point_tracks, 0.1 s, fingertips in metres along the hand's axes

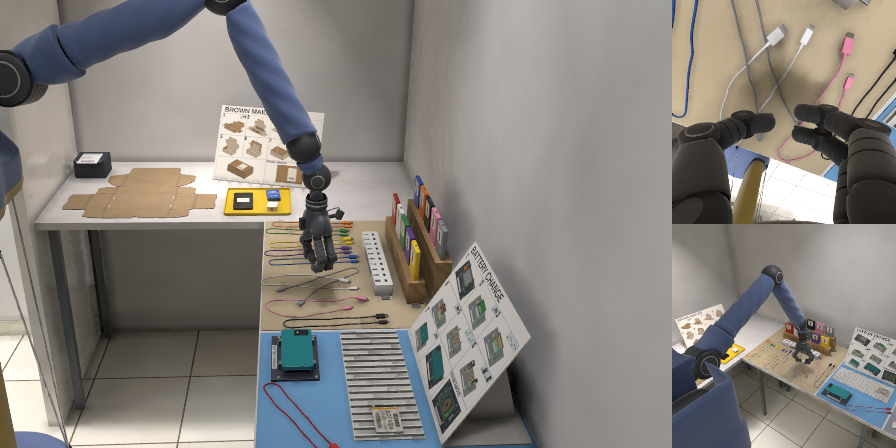R -56 116 1965, -2 91 41, 46 38 -80, 20, tips 0 -22 159, 15 21 160, -15 21 161. Base. Camera 1012, 3 -91 -42
0: (315.3, 225.6, 1.915)
1: (311.8, 261.6, 1.981)
2: (318.1, 267.6, 1.948)
3 thumb: (0.000, -0.022, 0.159)
4 index: (0.015, 0.021, 0.160)
5 middle: (-0.015, 0.021, 0.161)
base: (0.000, 0.000, 0.000)

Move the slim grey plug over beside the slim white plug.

0: (297.8, 228.8, 1.935)
1: (294.3, 264.2, 2.000)
2: (300.7, 270.3, 1.968)
